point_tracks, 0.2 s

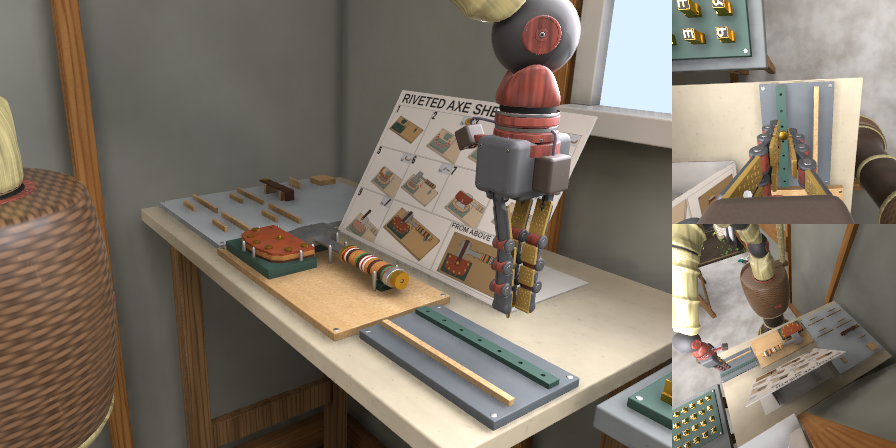R 196 78 670, 1 95 32, -83 18 -53, 10. Base. Camera 371, 0 -95 -32
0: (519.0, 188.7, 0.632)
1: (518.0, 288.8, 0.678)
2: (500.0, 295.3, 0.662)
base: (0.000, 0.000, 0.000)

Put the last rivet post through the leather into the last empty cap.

0: (476.6, 175.1, 0.674)
1: (476.8, 270.5, 0.720)
2: (460.2, 275.7, 0.705)
